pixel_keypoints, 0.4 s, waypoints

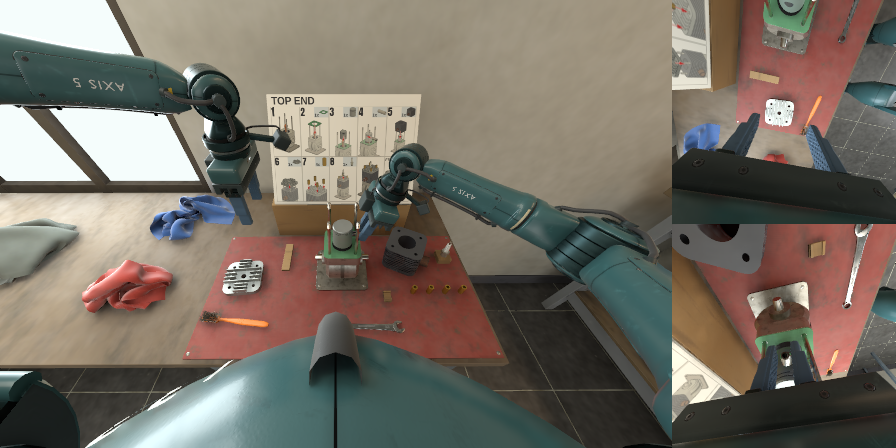R 67 20 565, -35 66 67, 2 72 -70, 19. L -174 -37 461, -1 69 72, -1 72 -69, 66. Base. Head 0 46. Camera 590, 0 -70 -72

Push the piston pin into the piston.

R552458500 B500500500
